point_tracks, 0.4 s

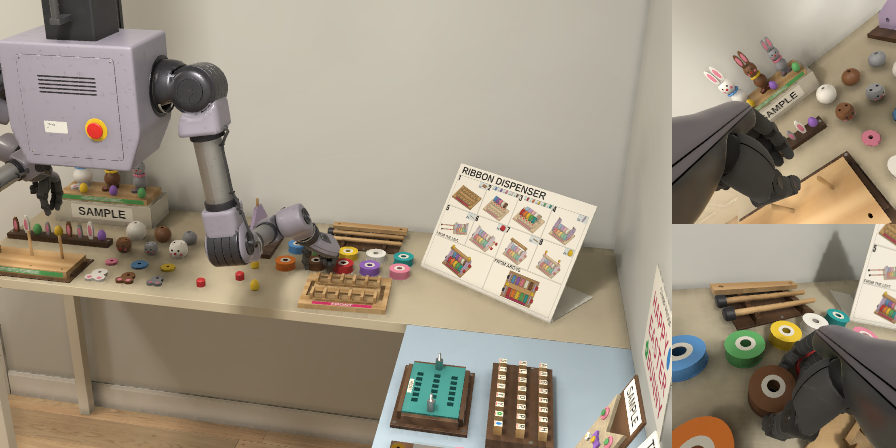R -48 108 2333, -17 73 67, 91 -15 39, 32, tips 15 14 125, 23 79 126, 5 44 75, -11 40 66, -27 38 60. L -758 -43 2279, 0 92 40, -21 39 -90, 20, tips 15 -30 125, 22 -65 126, 5 -64 125, -11 -40 67, -27 -37 59. Base. Camera 1849, 0 -92 -40
0: (324.4, 230.7, 2.253)
1: (308.6, 264.1, 2.322)
2: (326.2, 260.9, 2.343)
3: (0.015, 0.014, 0.125)
4: (0.023, 0.079, 0.126)
5: (0.005, 0.044, 0.075)
6: (-0.011, 0.040, 0.066)
7: (-0.027, 0.038, 0.060)
10: (44.2, 164.4, 2.231)
11: (46.5, 209.7, 2.261)
12: (54.1, 204.1, 2.297)
13: (0.015, -0.030, 0.125)
14: (0.022, -0.065, 0.126)
15: (0.005, -0.064, 0.125)
16: (-0.011, -0.040, 0.067)
17: (-0.027, -0.037, 0.059)
base: (0.000, 0.000, 0.000)

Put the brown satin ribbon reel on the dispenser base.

0: (324.5, 226.8, 2.248)
1: (311.8, 260.2, 2.320)
2: (323.6, 258.0, 2.334)
3: (0.018, 0.050, 0.114)
4: (0.020, 0.043, 0.114)
5: (0.005, 0.044, 0.069)
6: (-0.011, 0.040, 0.061)
7: (-0.027, 0.038, 0.056)
10: (44.1, 164.4, 2.231)
11: (46.4, 209.8, 2.261)
12: (54.1, 204.1, 2.297)
13: (0.015, -0.029, 0.125)
14: (0.022, -0.064, 0.126)
16: (-0.011, -0.041, 0.066)
